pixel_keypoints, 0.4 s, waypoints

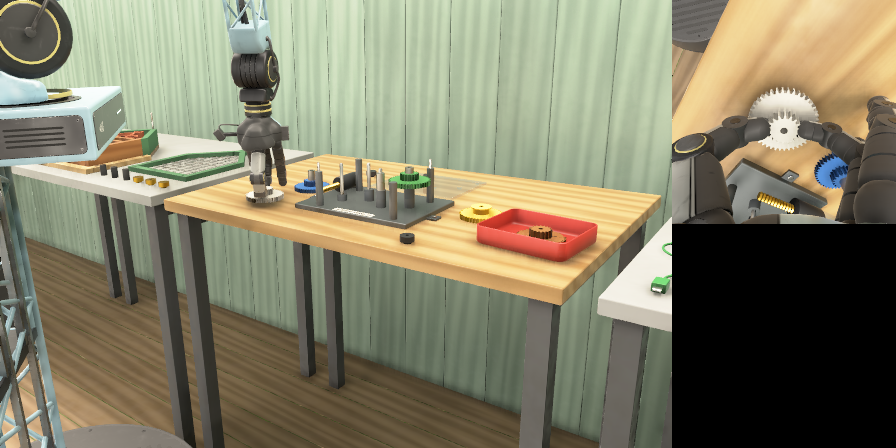R -166 -74 1450, 3 94 34, 4 -34 94, 29, tips 0 -28 158, 30 105 172, 0 25 160, -30 102 173. Base. Camera 387, -3 -95 -30

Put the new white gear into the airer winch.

R428353491430433496432428486t500504499i500498501m500494497r500493503 B500500500
